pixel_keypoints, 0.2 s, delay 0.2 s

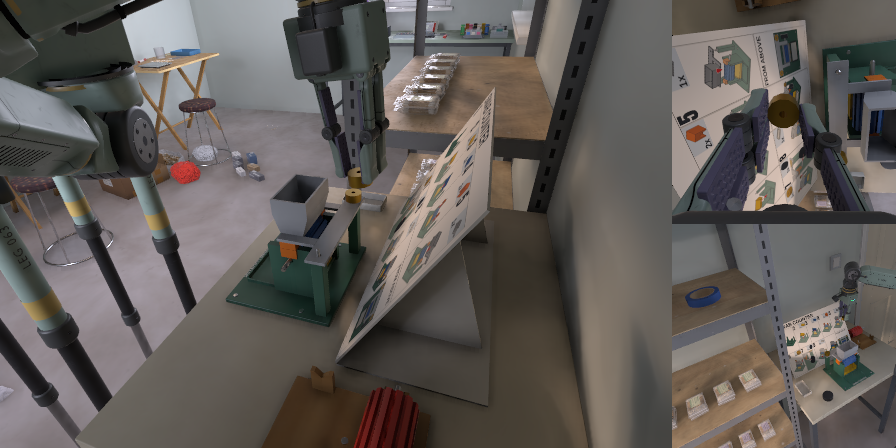R 23 -70 421, 18 86 48, -86 -10 50, 25. Base. Camera 435, -5 -84 -54

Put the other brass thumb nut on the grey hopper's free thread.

R470346646491491649466479636 B500500500
